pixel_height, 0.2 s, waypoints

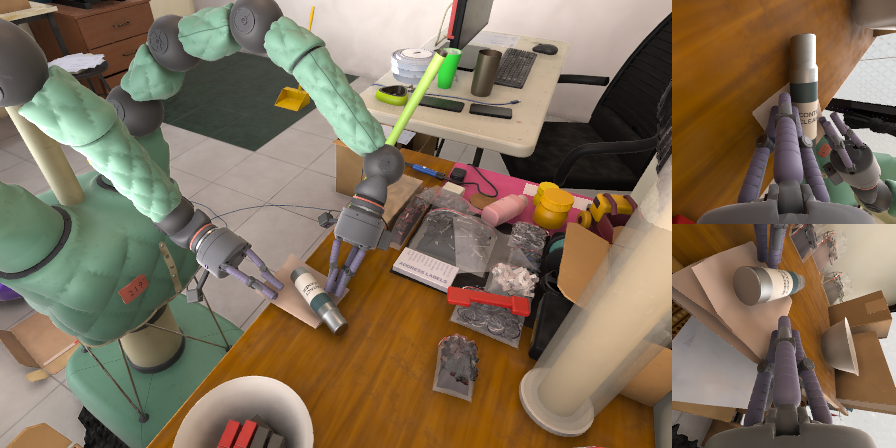R -112 555 457, 81 31 -50, 26 -95 -16, 14. L 2 560 468, -36 70 -62, -29 -72 -63, 12. Camera 582, 0 65 76, 100 0 0

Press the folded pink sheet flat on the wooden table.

R268275052499501498499 L334287022500500500501
